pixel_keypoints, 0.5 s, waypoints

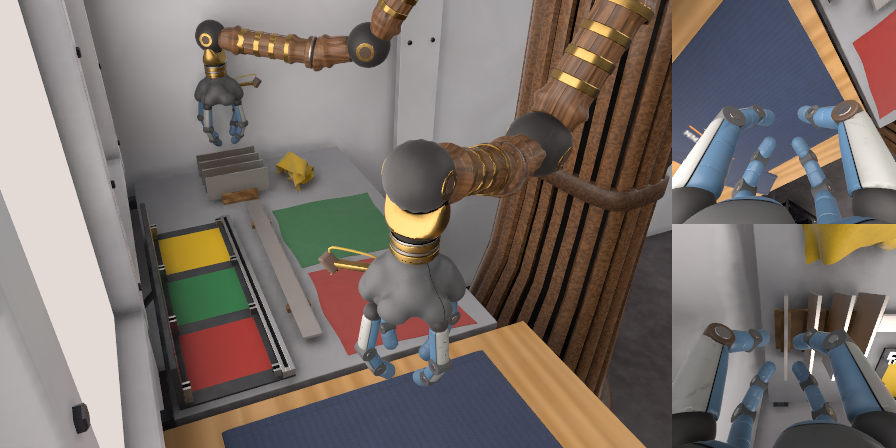R -320 -253 1648, 2 84 54, -41 50 -76, 53, tips 0 -41 179, 31 0 179, 0 32 179, -32 0 179. L 99 184 791, 2 84 54, -48 -47 75, 52, tips 0 41 179, 31 0 180, 0 -31 180, -31 0 180. Base. Camera 794, -2 -84 -54

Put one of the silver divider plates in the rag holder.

R384314505393369498384378512t500515499i489500497m500489497r512500498 L574597499562683487579714513t500486498i489500497m500511497r511500497 B500500500
